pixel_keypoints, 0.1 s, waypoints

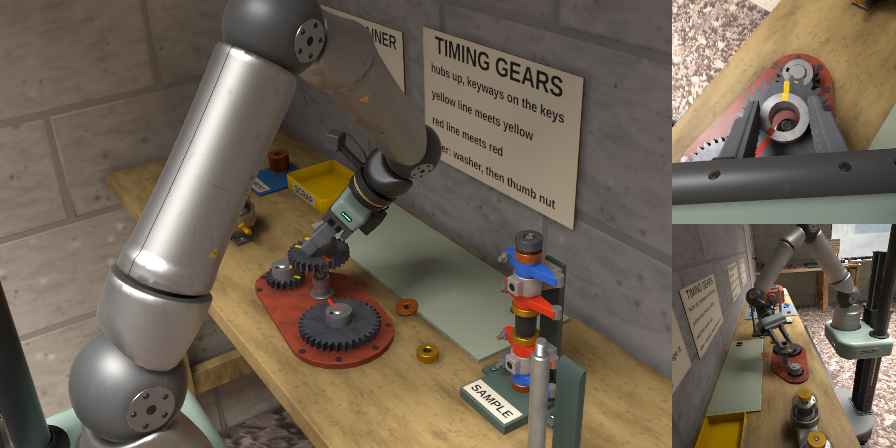R -29 23 1225, -60 55 58, 36 -46 81, 41. Camera 701, -8 -88 -47

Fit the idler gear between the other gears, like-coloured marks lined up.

R527465495472538506488514498
